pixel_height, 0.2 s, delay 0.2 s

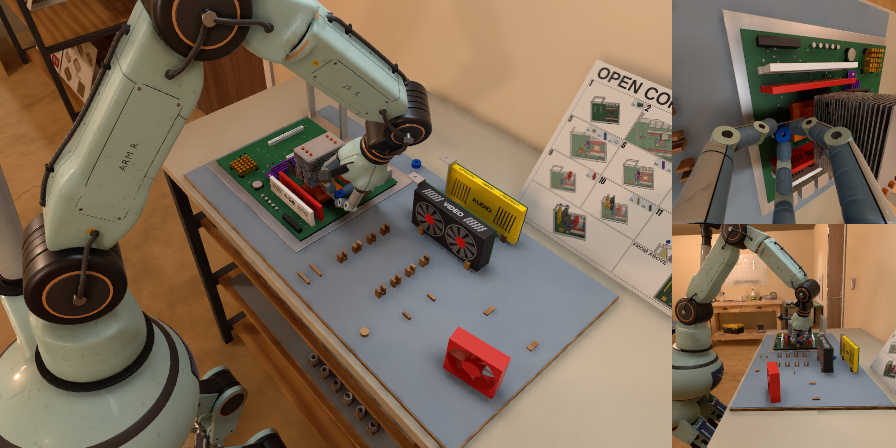R -17 671 740, -41 87 28, -4 -33 94, 19, tips 0 -18 147, 14 8 146, -16 9 147. Base. Camera 726, -3 71 70, 100 4 0

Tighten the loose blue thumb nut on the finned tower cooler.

R339191055500500500481t500518491i477487486m521488487 B500500500
